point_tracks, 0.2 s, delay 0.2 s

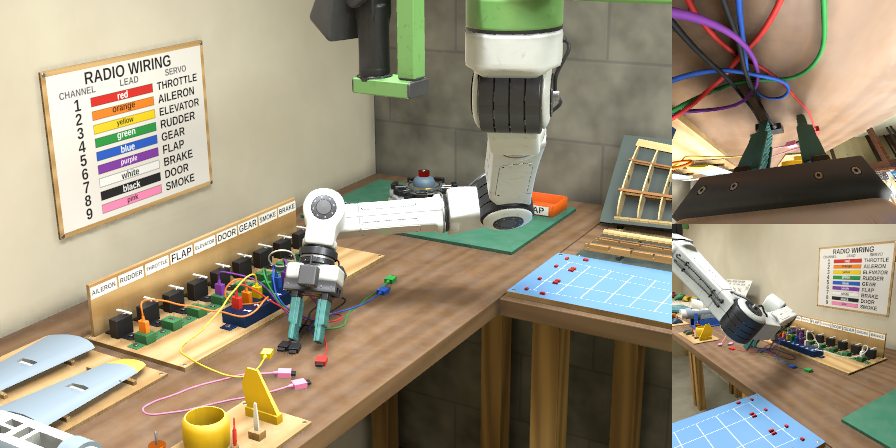R -52 193 1793, -14 95 -27, 96 6 -28, 36. Base. Camera 756, -3 -95 -31
0: (315.2, 267.1, 1.825)
1: (290.0, 332.2, 1.801)
2: (320.4, 335.2, 1.786)
base: (0.000, 0.000, 0.000)

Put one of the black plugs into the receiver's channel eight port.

0: (309.0, 268.0, 1.830)
1: (283.9, 333.0, 1.806)
2: (314.2, 335.9, 1.790)
